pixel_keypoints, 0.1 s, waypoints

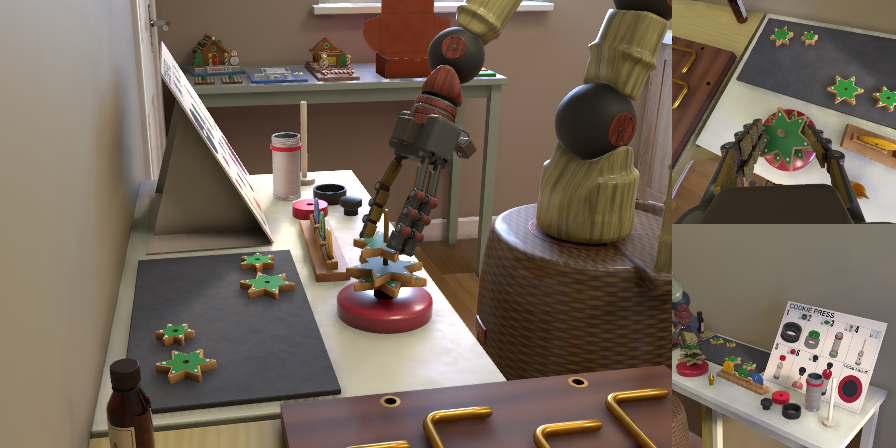R 73 14 1110, -37 93 -3, -56 -20 80, 67. Camera 512, 0 -94 -34

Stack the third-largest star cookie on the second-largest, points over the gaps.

R579421507567544509532526505
